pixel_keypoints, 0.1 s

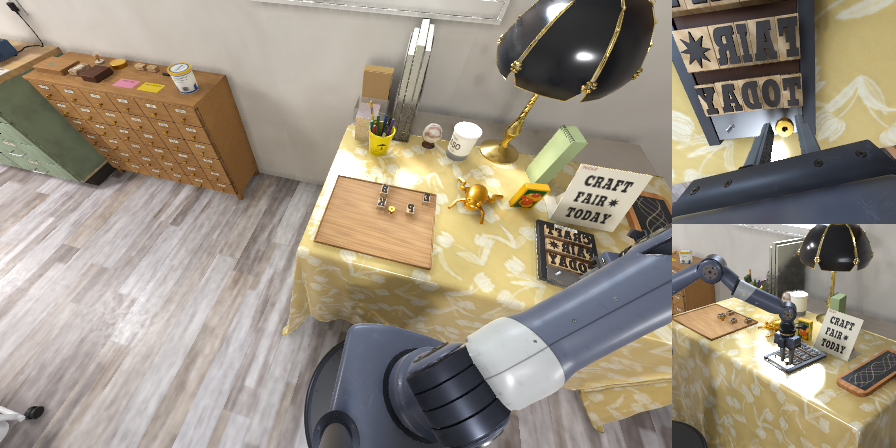R 748 164 738, 1 56 83, 98 16 -12, 33. Base. Camera 751, 0 -56 -83

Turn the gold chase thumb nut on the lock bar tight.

R794556500746585491761579509 B500500500
